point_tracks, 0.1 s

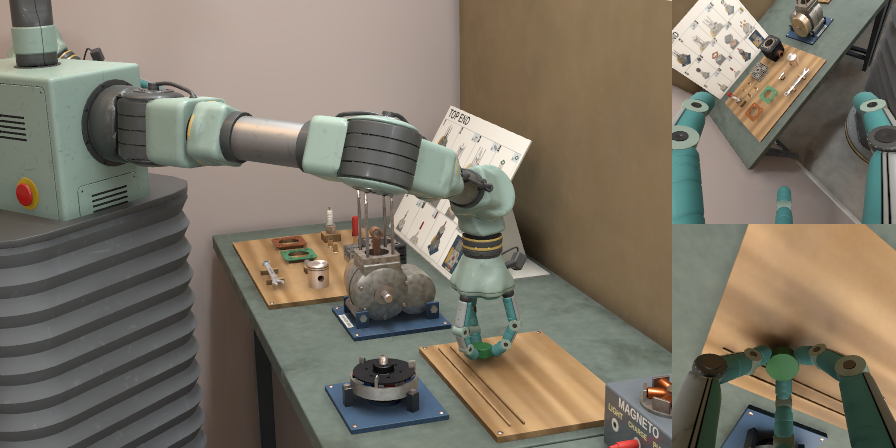R 223 187 1619, 4 96 27, 25 25 -93, 27, tips 0 -23 146, 17 10 146, -19 11 146. L -396 -197 2055, 76 65 2, -21 27 -94, 142, tips 0 82 147, 71 -41 147, -71 -41 147. Base. Camera 669, -4 -96 -28
0: (481.1, 270.7, 1.587)
1: (475.4, 339.9, 1.641)
2: (487.0, 351.1, 1.597)
3: (0.000, -0.023, 0.146)
4: (0.017, 0.010, 0.146)
5: (-0.019, 0.011, 0.146)
10: (82.7, 80.4, 2.053)
11: (113.1, 128.9, 1.979)
12: (146.0, 113.5, 2.131)
13: (0.000, 0.082, 0.147)
14: (0.071, -0.041, 0.147)
15: (-0.071, -0.041, 0.147)
base: (0.000, 0.000, 0.000)

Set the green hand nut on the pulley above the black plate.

0: (472.2, 242.5, 1.562)
1: (466.6, 315.7, 1.609)
2: (478.3, 322.4, 1.581)
3: (0.000, -0.012, 0.142)
4: (0.003, 0.002, 0.139)
5: (-0.004, 0.002, 0.139)
10: (82.4, 80.5, 2.052)
11: (112.9, 128.9, 1.979)
12: (145.7, 113.4, 2.131)
